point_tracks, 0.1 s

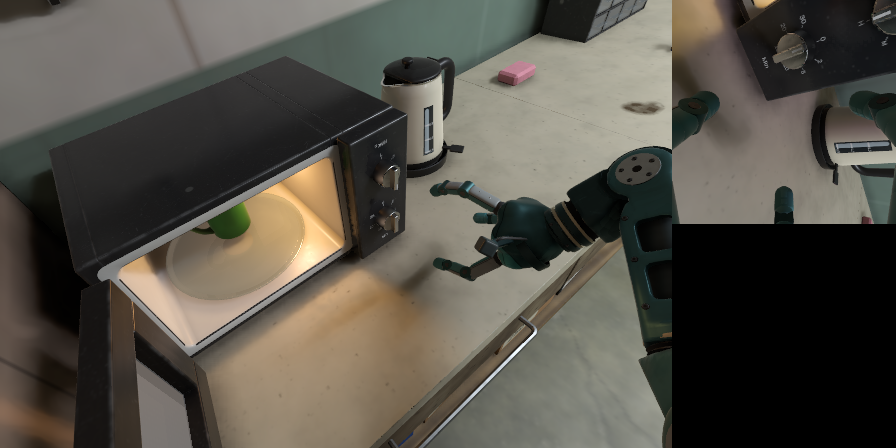R 192 1 565, -53 -10 84, 35 -93 11, 116, tips 0 -66 153, 57 33 152, -57 33 152. Camera 482, -13 -69 -72
0: (527.7, 232.7, 0.464)
1: (440.7, 263.4, 0.557)
2: (466.8, 185.0, 0.572)
3: (0.000, -0.066, 0.153)
4: (0.057, 0.033, 0.152)
5: (-0.057, 0.033, 0.152)

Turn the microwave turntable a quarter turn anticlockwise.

0: (503.6, 255.2, 0.439)
1: (413.9, 282.2, 0.529)
2: (441.2, 198.5, 0.542)
4: (0.058, 0.034, 0.152)
5: (-0.058, 0.034, 0.152)
